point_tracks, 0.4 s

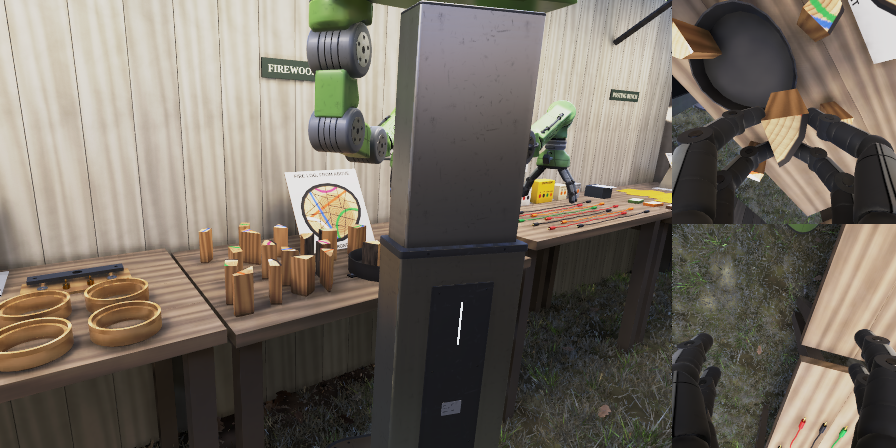R 692 -93 1375, -2 97 24, -77 -17 62, 126, tips 18 -74 147, 18 74 147, -18 74 147, -18 -74 147. L 210 -93 1410, -3 97 25, 6 -24 97, 34, tips 19 25 146, 18 -25 146, -18 -14 145, -18 14 146. Base. Camera 484, 2 -97 -25
0: (552.6, 157.5, 1.346)
1: (572.0, 197.6, 1.329)
2: (523.7, 191.7, 1.420)
3: (0.018, -0.074, 0.147)
4: (0.018, 0.074, 0.147)
5: (-0.018, 0.074, 0.147)
6: (-0.018, -0.074, 0.147)
10: (399.9, 159.0, 1.380)
11: (396.9, 193.6, 1.436)
12: (398.4, 196.6, 1.384)
13: (0.019, 0.025, 0.146)
14: (0.018, -0.025, 0.146)
15: (-0.018, -0.014, 0.145)
16: (-0.018, 0.014, 0.146)
base: (0.000, 0.000, 0.000)

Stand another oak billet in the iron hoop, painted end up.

0: (552.6, 157.6, 1.346)
1: (572.1, 197.6, 1.329)
2: (523.8, 191.8, 1.420)
10: (400.1, 165.1, 1.386)
11: (397.4, 199.9, 1.434)
12: (398.2, 202.1, 1.396)
13: (0.019, 0.012, 0.141)
14: (0.018, -0.004, 0.139)
15: (-0.018, 0.003, 0.138)
16: (-0.018, -0.005, 0.138)
